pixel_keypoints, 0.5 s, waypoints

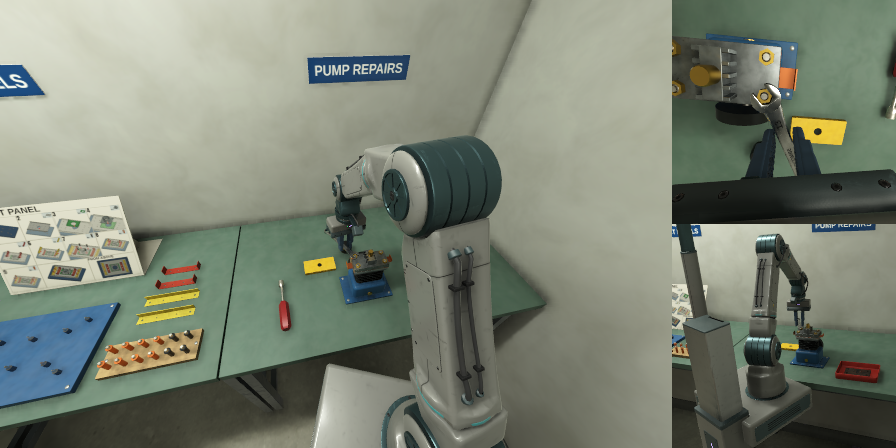R 29 71 735, -1 75 66, -93 24 -29, 19. Base. Head 11 43. Camera 724, 0 -73 -68

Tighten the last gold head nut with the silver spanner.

R517487508518527503513527517 B500500500 E499500
